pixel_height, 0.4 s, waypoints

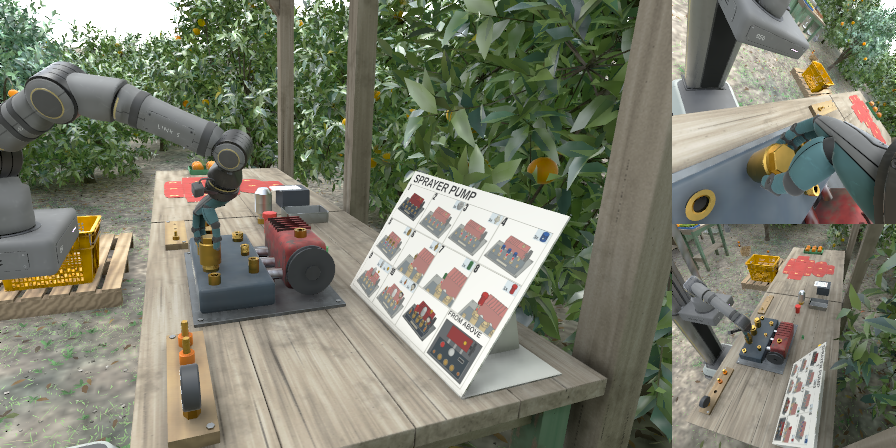R -256 293 883, 8 99 -8, -71 12 70, 37, tips 12 13 104, 21 62 105, 5 62 105. Base. Camera 412, 1 27 96, 100 -3 0

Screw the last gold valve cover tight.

R209242120501629500485t503526494i497486497m500486496
